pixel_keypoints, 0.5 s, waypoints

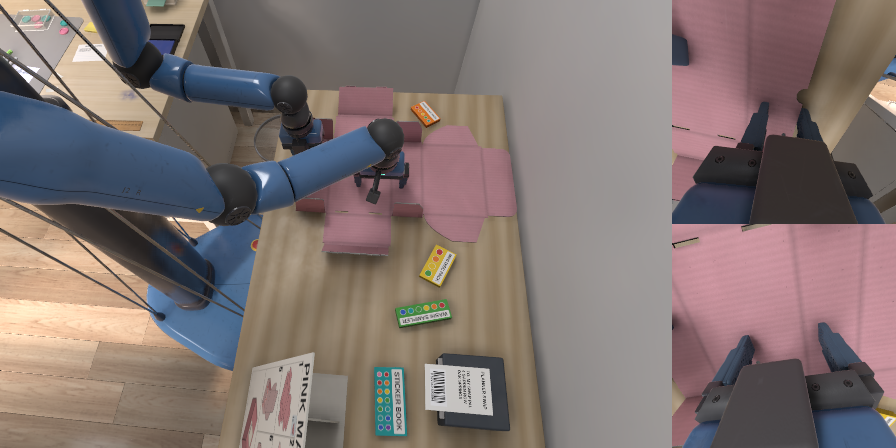R 108 -105 981, 7 26 96, 100 4 -8, 93. L -66 -164 1020, 14 45 88, -99 -1 16, 42. Base. Camera 1591, -5 -45 -89

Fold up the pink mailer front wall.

R542413519516439517565441517 L468343471468393474489392474 B500500500
